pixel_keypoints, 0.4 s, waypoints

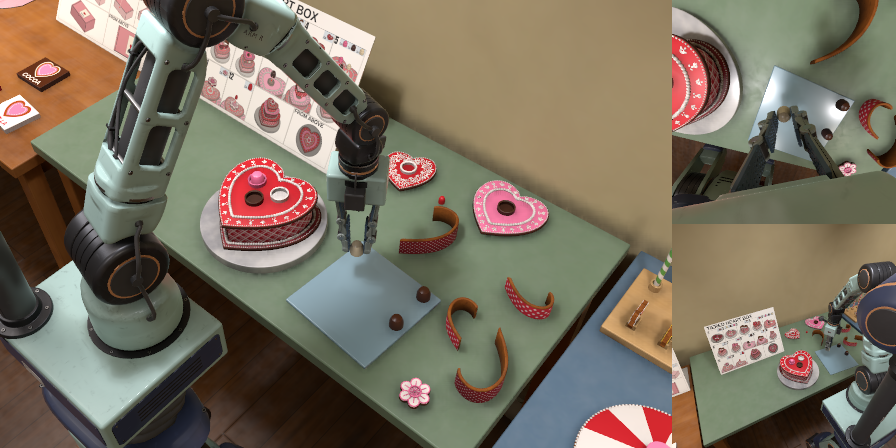R 37 29 1283, 1 67 74, 99 10 -10, 24. Base. Camera 1074, -1 -67 -74

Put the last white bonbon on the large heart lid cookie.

R465370532456443530477447530 B500500500
